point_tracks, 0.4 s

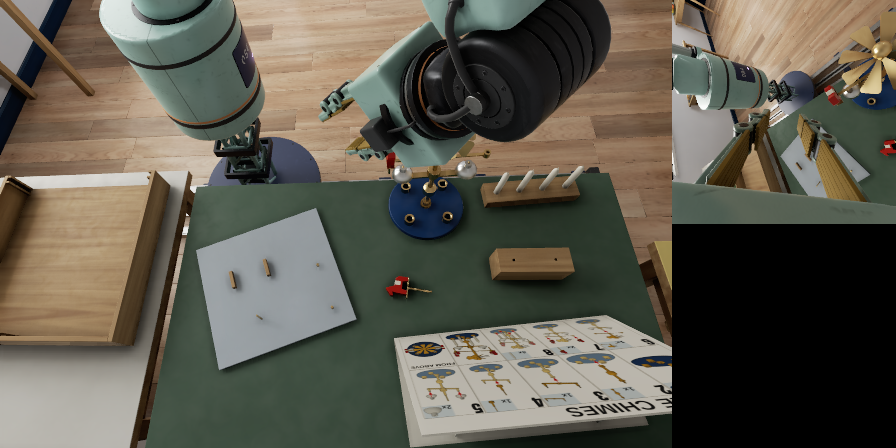R 16 -151 592, -36 -10 93, 63 71 32, 56. Camera 1602, -10 -41 -91
0: (380.9, 114.2, 0.480)
1: (329.7, 107.6, 0.580)
2: (359.8, 145.8, 0.604)

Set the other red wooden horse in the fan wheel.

0: (365.9, 139.1, 0.480)
1: (335.0, 117.3, 0.585)
2: (357.1, 160.7, 0.606)
